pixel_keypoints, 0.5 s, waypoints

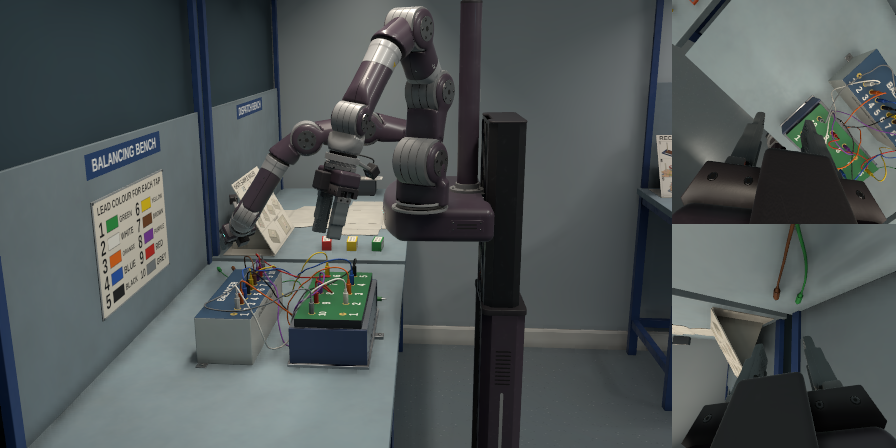R -321 54 2222, -31 37 88, -84 32 -43, 50. L -18 11 1436, -21 97 12, -49 -21 85, 50. Base. Camera 696, -2 -97 -24

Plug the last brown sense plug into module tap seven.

R403529524410544522387548527 L503419500 B500500500
